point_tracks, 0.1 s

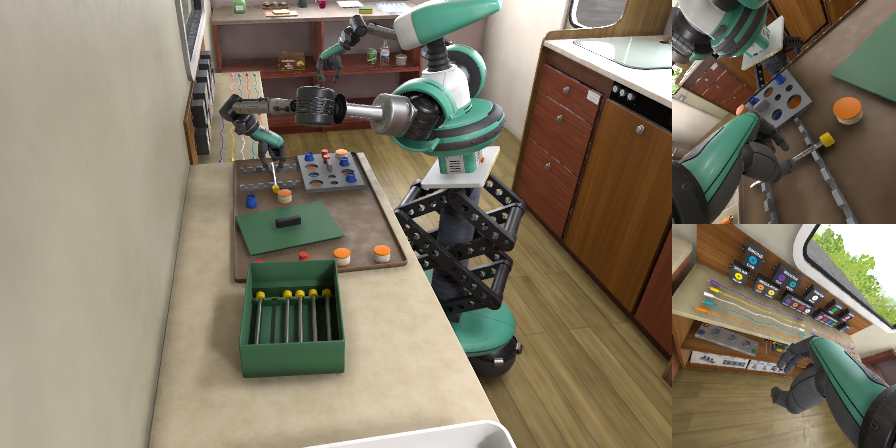R -25 -545 1962, 0 84 54, -97 -14 21, 30, tips 15 25 124, 24 69 125, 7 69 125, -10 40 66, -21 39 60. L -192 -173 1610, 0 84 54, -99 9 -13, 5, tips 15 -33 124, 16 -61 125, 6 -44 74, -10 -40 66, -21 -39 59. Base. Camera 779, 0 -84 -54
0: (328.2, 45.5, 1.898)
1: (334.6, 78.8, 1.957)
2: (321.9, 77.7, 1.967)
3: (0.015, 0.025, 0.124)
4: (0.024, 0.069, 0.125)
5: (0.007, 0.069, 0.125)
6: (-0.010, 0.040, 0.066)
7: (-0.021, 0.039, 0.060)
10: (269.9, 130.7, 1.545)
11: (268.7, 167.4, 1.608)
12: (276.7, 166.8, 1.612)
13: (0.015, -0.033, 0.124)
14: (0.016, -0.061, 0.125)
15: (0.006, -0.044, 0.074)
16: (-0.010, -0.040, 0.066)
17: (-0.021, -0.039, 0.059)
base: (0.000, 0.000, 0.000)

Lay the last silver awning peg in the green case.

0: (328.3, 45.4, 1.897)
1: (334.7, 78.7, 1.956)
2: (322.0, 77.7, 1.966)
3: (0.015, 0.024, 0.124)
10: (270.1, 131.2, 1.548)
11: (268.7, 167.8, 1.612)
12: (276.8, 167.2, 1.615)
14: (0.015, -0.060, 0.125)
17: (-0.021, -0.039, 0.060)
